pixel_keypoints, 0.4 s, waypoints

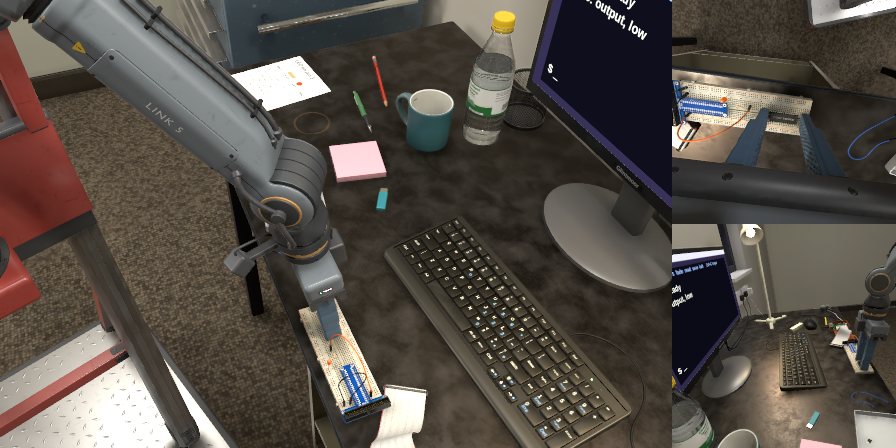R -15 131 873, 13 64 76, -37 -68 64, 44. Camera 750, -1 -68 -73

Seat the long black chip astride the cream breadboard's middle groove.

R474521450496629454480576456
